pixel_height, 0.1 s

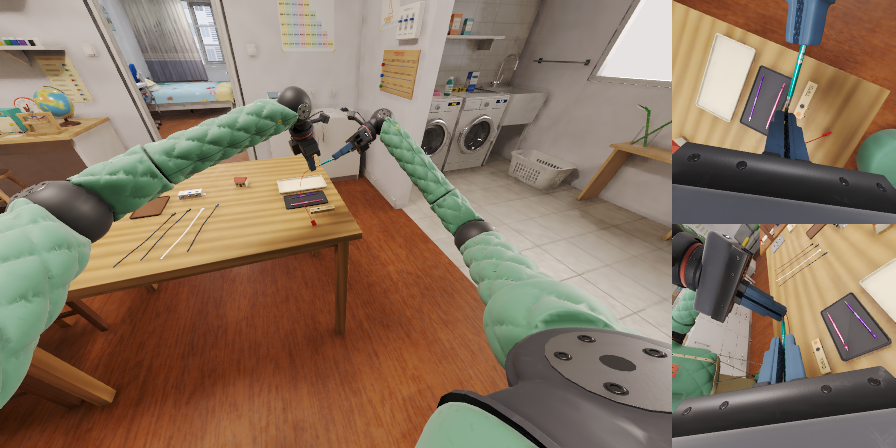R 2 288 756, -78 41 -46, -23 49 84, 6. L -81 308 714, 13 93 34, 46 25 -85, 3. Camera 486, 0 61 79, 100 0 0

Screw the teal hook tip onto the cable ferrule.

R336155197449515477501 L311165179500500500497
